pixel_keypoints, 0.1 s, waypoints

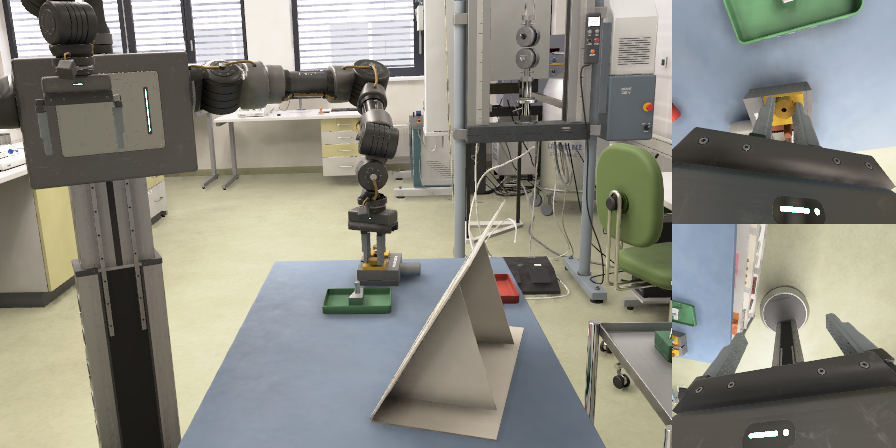R -448 -141 1220, 4 97 25, -90 14 -40, 110. L 92 84 1650, 4 97 25, -86 -9 50, 25. Base. Camera 562, -4 -97 -25

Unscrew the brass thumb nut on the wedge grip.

R241278500 L535478500532551493541550507 B501500500
